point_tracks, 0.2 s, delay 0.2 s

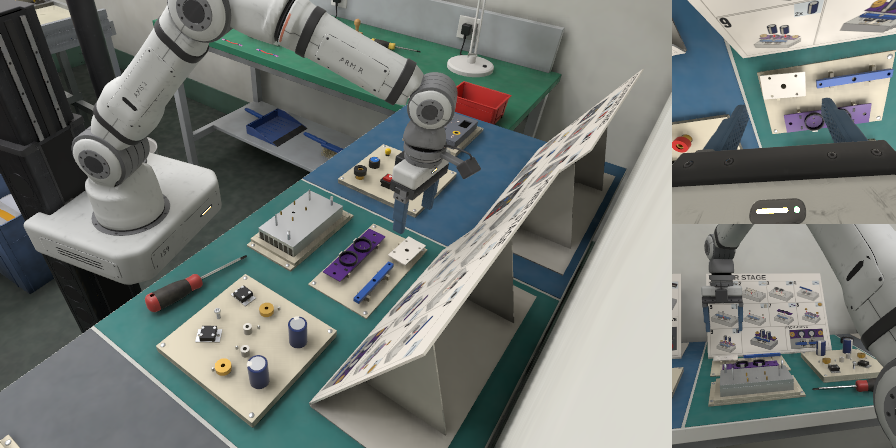R 143 -19 891, -2 76 65, -65 48 -59, 83. Camera 671, 3 -76 -65
0: (422.1, 157.3, 0.813)
1: (428.0, 199.9, 0.921)
2: (396.6, 226.3, 0.861)

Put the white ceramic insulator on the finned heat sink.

0: (421.4, 161.5, 0.820)
1: (427.3, 203.4, 0.928)
2: (396.1, 229.8, 0.868)
